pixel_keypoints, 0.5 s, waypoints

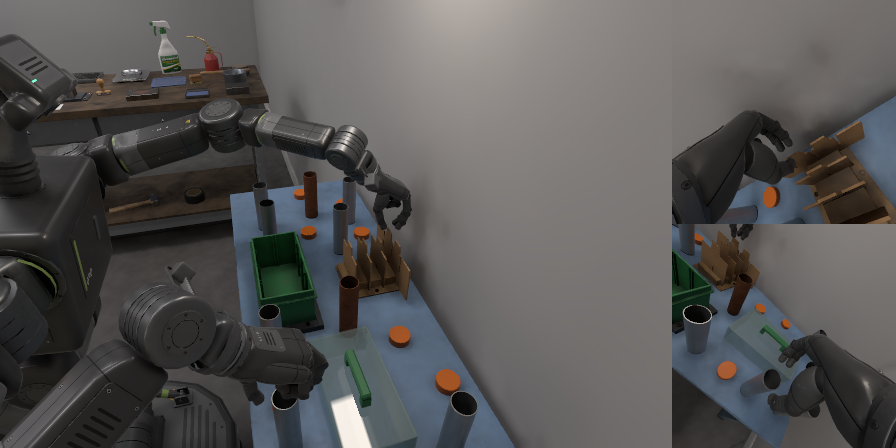R -73 222 536, 0 82 57, 91 -24 35, 51, tips 15 13 124, 24 80 126, 6 80 125, -10 41 66, -22 39 59. L 127 -1 914, 0 82 58, -96 16 -22, 17, tips 15 -31 124, 24 -63 126, 6 -63 125, -10 -40 66, -21 -39 60. Base. Camera 659, 0 -82 -57

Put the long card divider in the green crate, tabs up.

R438653500419757499472725501t500499500m500500500r500500500l501500500 L556448520544516518560511519t500500500i500500500m500500500r500500500l499500500 B500500500
